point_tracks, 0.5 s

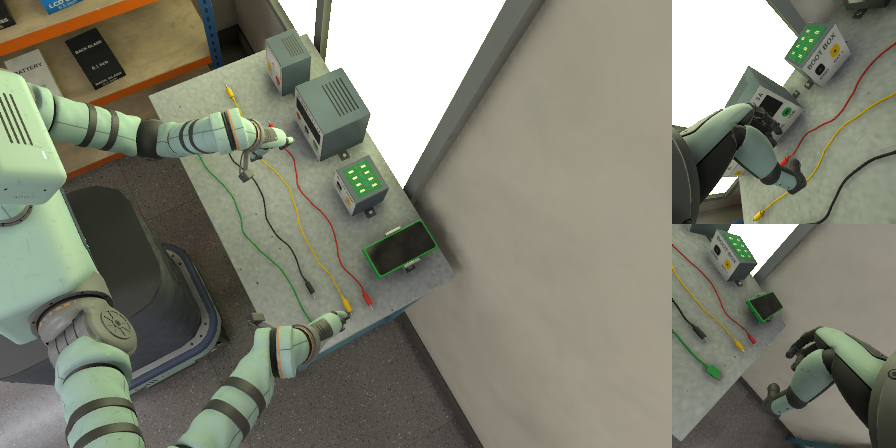R -20 207 979, -1 40 92, 83 -51 23, 28, tips 13 11 92, 13 66 92, 5 37 63. L -145 -158 1157, -20 24 95, -86 42 -29, 26, tips 13 -12 92, 13 -65 92, 5 -36 62. Base. Camera 1971, 9 -32 -94
0: (323.7, 318.3, 0.869)
1: (313.7, 339.9, 0.974)
2: (334.8, 325.9, 0.985)
3: (0.013, 0.011, 0.092)
4: (0.013, 0.066, 0.092)
5: (0.005, 0.037, 0.063)
10: (274.9, 129.8, 1.044)
11: (260.5, 155.9, 1.151)
12: (279.1, 148.1, 1.164)
13: (0.013, -0.012, 0.092)
14: (0.013, -0.065, 0.092)
15: (0.005, -0.036, 0.062)
base: (0.000, 0.000, 0.000)

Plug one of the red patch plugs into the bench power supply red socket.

0: (343.5, 300.0, 0.938)
1: (342.5, 325.6, 1.039)
2: (354.9, 315.2, 1.047)
3: (0.013, 0.018, 0.090)
4: (0.015, 0.054, 0.091)
5: (0.005, 0.037, 0.062)
10: (275.6, 120.6, 1.084)
11: (261.8, 138.2, 1.196)
12: (276.0, 132.1, 1.205)
13: (0.014, -0.017, 0.090)
14: (0.014, -0.057, 0.092)
15: (0.005, -0.036, 0.063)
